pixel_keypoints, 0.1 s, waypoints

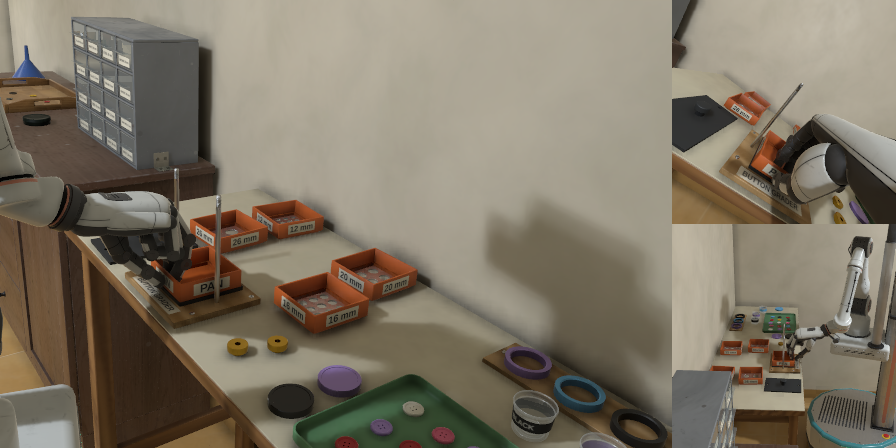R -276 78 1036, 24 79 56, 76 -51 40, 3, tips 21 55 176, 34 78 179, 9 79 178, -14 61 79, -31 60 72. Base. Camera 1331, 9 -92 -38

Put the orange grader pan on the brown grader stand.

R297472496321570496335555498t500498500i500502500m500503500r500500500l501499501 B500500500
